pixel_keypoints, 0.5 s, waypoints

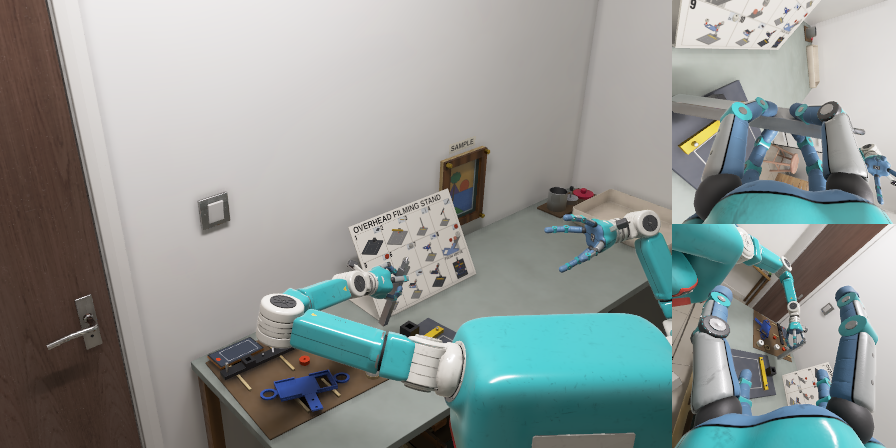R 556 48 1683, -95 22 -22, -30 -45 84, 126, tips 0 -73 123, 72 0 123, 0 72 123, -72 0 123. L 167 154 1885, 64 1 77, -17 -97 15, 24, tips 0 18 122, 19 0 122, 0 -20 122, -20 0 123. Base. Camera 1253, -3 -88 -47

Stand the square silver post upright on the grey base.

R769512500745550500710508500 L545590519571571514575585514t500468475i458500461m500543461r544500459 B500500500
